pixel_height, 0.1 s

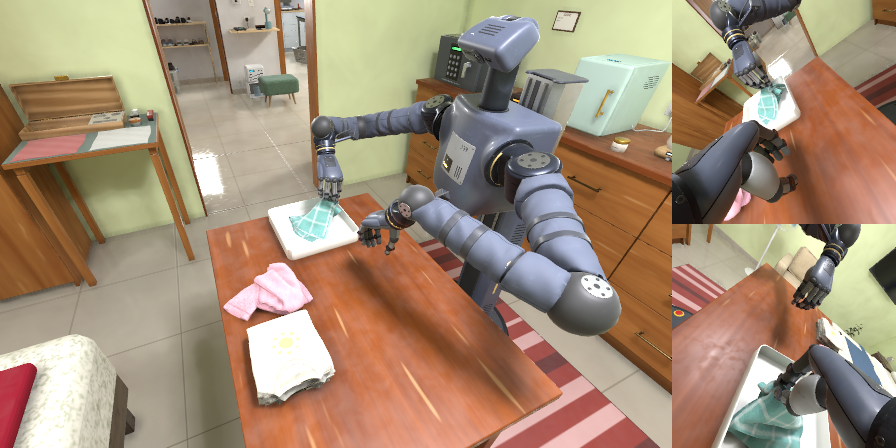R -7 566 903, -4 100 -4, 27 -3 -96, 0, tips 16 40 124, 22 52 126, 6 49 126, -13 47 122, -28 48 109. L 120 556 650, 0 100 0, 52 0 -85, 28, tips 15 -25 124, 21 -68 125, 4 -68 125, -12 -69 121, -28 -70 109. Base. Camera 679, 0 60 80, 100 0 0

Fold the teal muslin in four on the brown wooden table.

R333195116499499499500t504534482i497477489m498488493r500500500l500500500 L381244125502501501511t500506500i500494500m500494500r500494500l500493500 B500500500
